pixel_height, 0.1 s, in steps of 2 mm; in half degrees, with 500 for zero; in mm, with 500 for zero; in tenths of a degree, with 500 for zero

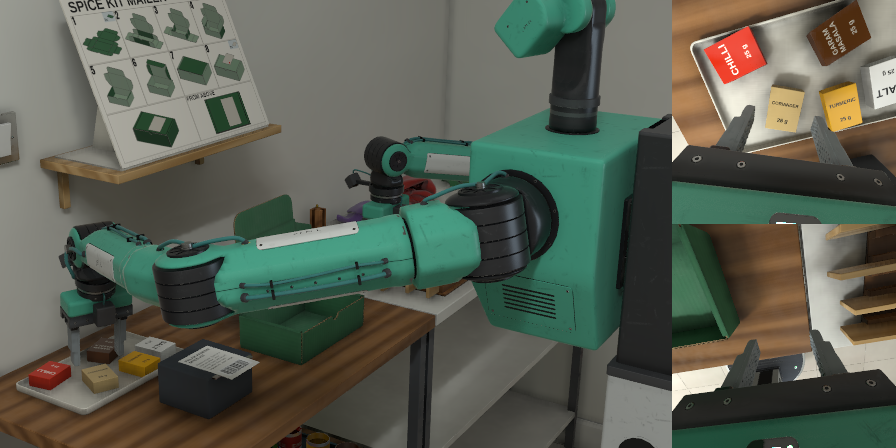R 106 710 1954, 1 100 0, 54 -1 84, 60. L -404 765 1610, -7 99 13, 84 -1 54, 67. Base. Camera 1652, 0 31 95, 100 -1 0

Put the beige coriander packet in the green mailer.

R384255471 L100363431500500500500 B500500500
